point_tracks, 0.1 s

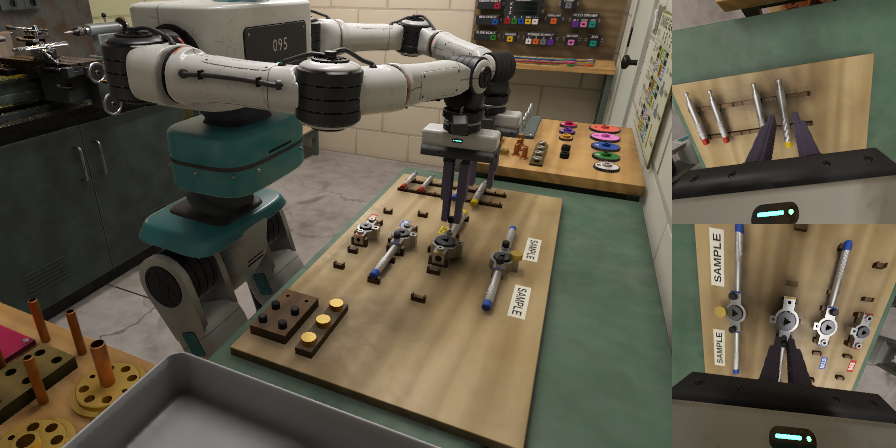R 221 -17 929, 0 90 44, -90 -19 39, 12. L 341 -101 1148, 1 89 45, 90 19 -39, 30. Base. Camera 483, 0 -90 -45
0: (457.7, 153.3, 0.876)
1: (459.2, 215.3, 0.923)
2: (442.7, 212.4, 0.935)
10: (486.7, 130.1, 1.094)
11: (490.9, 181.7, 1.138)
12: (469.2, 178.4, 1.157)
base: (0.000, 0.000, 0.000)

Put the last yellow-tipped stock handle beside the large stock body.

0: (457.4, 157.3, 0.878)
1: (457.3, 218.7, 0.926)
2: (443.9, 216.0, 0.936)
10: (485.9, 136.2, 1.100)
11: (489.9, 187.3, 1.144)
12: (468.4, 183.9, 1.164)
